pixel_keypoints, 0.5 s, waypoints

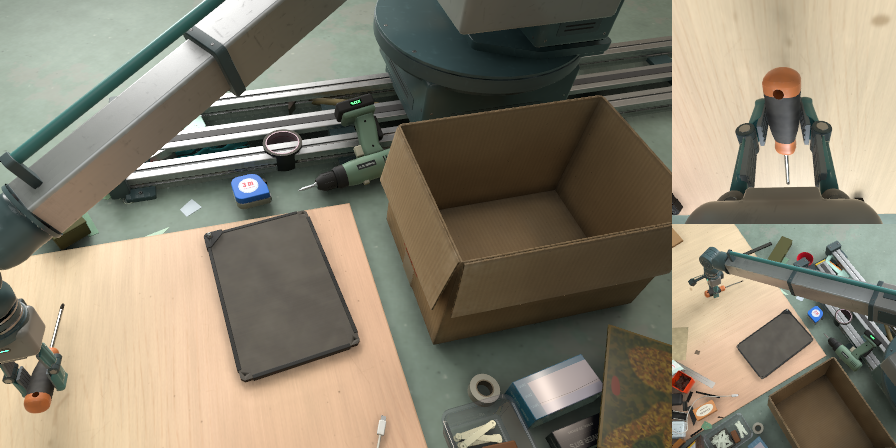R -421 226 731, 4 75 66, -97 18 -15, 32. Base. Camera 785, 1 -63 -78

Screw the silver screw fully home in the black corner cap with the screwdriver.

R211514538243631475228635481 B500500500
